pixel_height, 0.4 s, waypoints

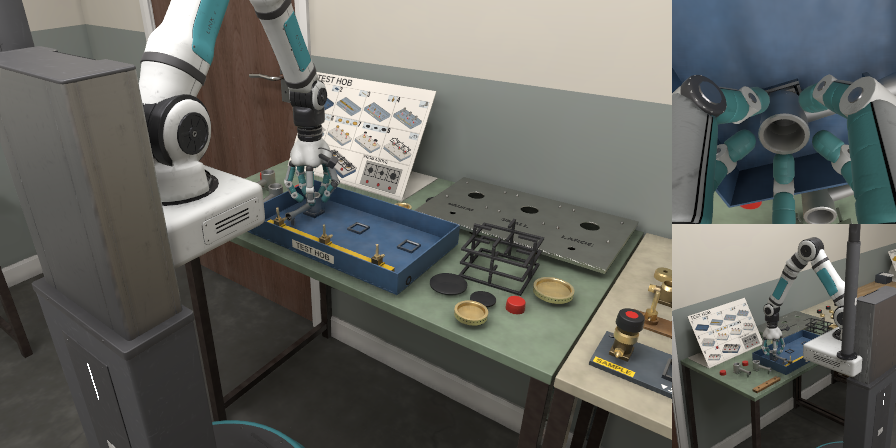R -72 571 1229, 0 100 -1, -93 0 36, 47, tips 0 -31 147, 30 -10 147, 19 26 146, -19 25 146, -30 -10 147. Base. Camera 632, -1 47 88, 100 3 0

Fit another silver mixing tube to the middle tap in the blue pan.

R296177094500491500501t500499500i501500500m500500500r500500500l500500500 B500500500
